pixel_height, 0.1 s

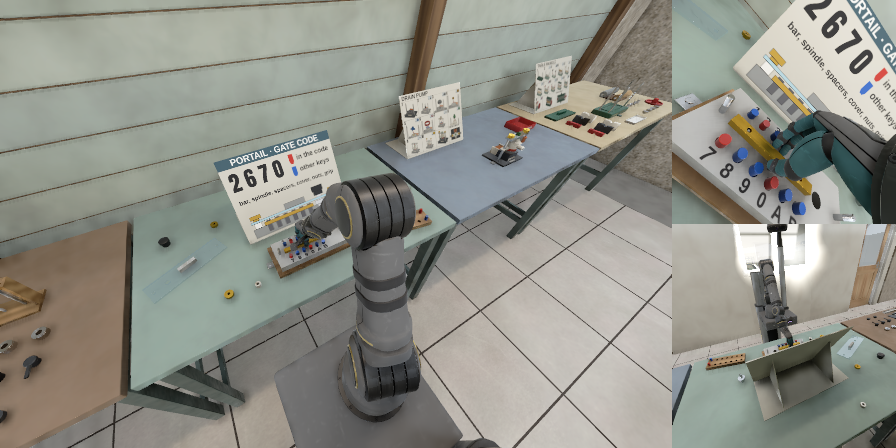R -109 634 505, -2 100 2, -49 -3 87, 14, tips 13 25 105, 21 52 106, 6 52 106. Base. Camera 688, 0 74 68, 100 0 0

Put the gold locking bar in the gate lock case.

R304235071499500500508t500496500i500504500m500503500 B500500500
